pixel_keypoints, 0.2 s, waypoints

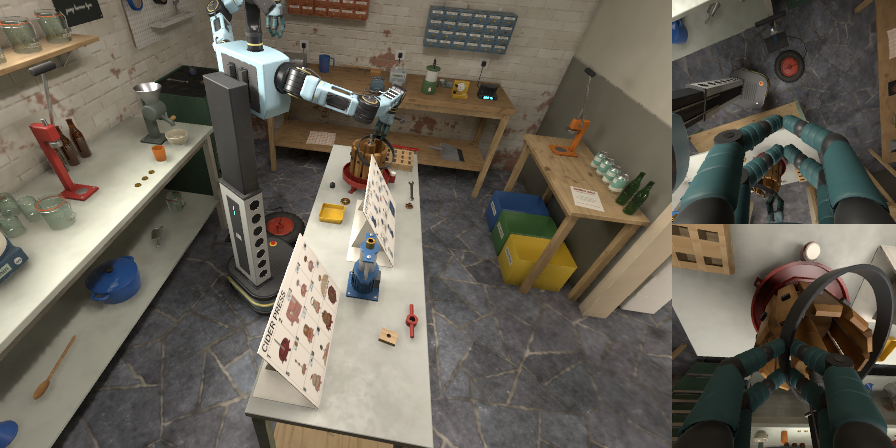R 212 -438 1686, -31 71 63, -6 65 -76, 0, tips 19 -5 129, 19 9 131, -19 9 131, -19 -5 129. L -298 -945 1688, -6 75 66, 47 -56 68, 0, tips 19 5 130, 19 -8 131, -19 -7 130, -19 7 130. Base. Camera 1022, 6 -75 -66

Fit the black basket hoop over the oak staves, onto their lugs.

R550332505541365500541367500t500526483i500457463m500458464r500536469 L438174500441216500439217500t500498499i500504498m500503498r500497498 B500500500
